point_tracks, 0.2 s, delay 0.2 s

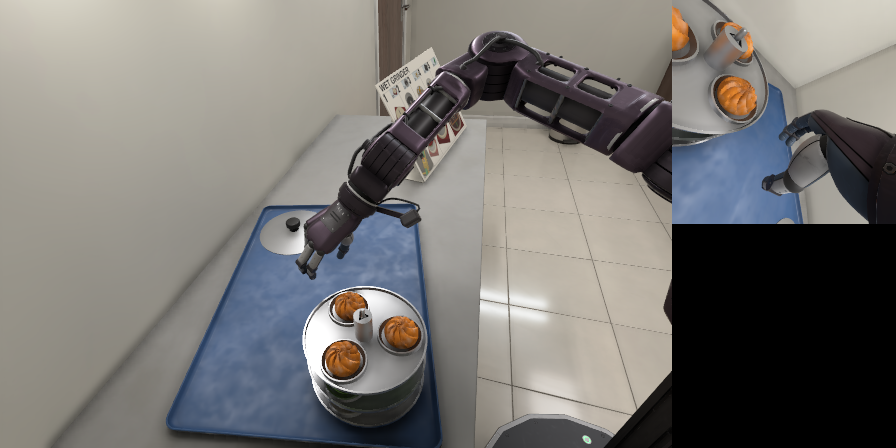R -17 66 604, -13 62 78, -79 40 -45, 51, tips 12 8 105, 20 71 105, 5 71 105, -8 33 55, -18 33 49. Base. Camera 555, -9 -79 -61
0: (334.0, 217.0, 0.511)
1: (341.3, 252.4, 0.620)
2: (307.8, 271.2, 0.588)
3: (0.012, 0.008, 0.105)
4: (0.020, 0.071, 0.105)
5: (0.005, 0.071, 0.105)
6: (-0.008, 0.033, 0.055)
7: (-0.018, 0.033, 0.049)
base: (0.000, 0.000, 0.000)

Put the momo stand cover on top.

0: (312.3, 197.8, 0.600)
1: (324.8, 231.3, 0.708)
2: (292.6, 244.6, 0.682)
3: (0.012, 0.007, 0.105)
4: (0.019, 0.071, 0.105)
7: (-0.018, 0.033, 0.050)
